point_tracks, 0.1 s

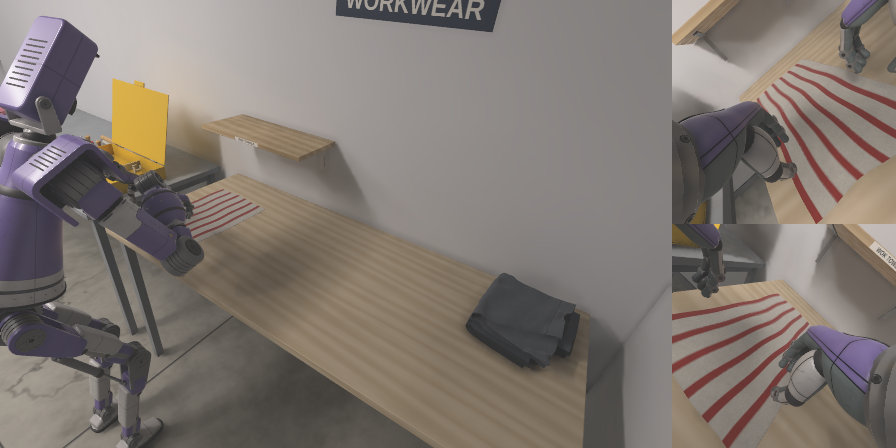R -597 -22 1338, -7 84 54, 33 -48 81, 32, tips 15 24 124, 21 71 125, 4 72 125, -13 73 121. L -770 -89 1418, -7 85 53, -71 33 -63, 35, tips 15 -24 124, 21 -73 125, 4 -74 125, -12 -73 122. Base. Camera 1639, 7 -84 -53
0: (171.6, 188.9, 1.273)
1: (172.2, 220.6, 1.316)
2: (181.9, 214.0, 1.359)
3: (0.015, 0.024, 0.124)
4: (0.021, 0.071, 0.125)
5: (0.004, 0.072, 0.125)
6: (-0.013, 0.073, 0.121)
10: (136.3, 173.3, 1.355)
11: (135.7, 202.8, 1.401)
12: (150.0, 198.8, 1.435)
13: (0.015, -0.024, 0.124)
14: (0.021, -0.073, 0.125)
15: (0.004, -0.074, 0.125)
16: (-0.012, -0.073, 0.122)
base: (0.000, 0.000, 0.000)

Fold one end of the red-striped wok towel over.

0: (166.3, 199.4, 1.266)
1: (166.2, 230.9, 1.308)
2: (177.8, 223.9, 1.351)
3: (0.015, 0.022, 0.125)
4: (0.021, 0.072, 0.126)
5: (0.004, 0.072, 0.126)
10: (135.2, 183.0, 1.353)
11: (134.6, 212.4, 1.399)
12: (149.1, 208.0, 1.434)
13: (0.015, -0.022, 0.124)
14: (0.021, -0.072, 0.125)
15: (0.004, -0.073, 0.125)
16: (-0.012, -0.072, 0.122)
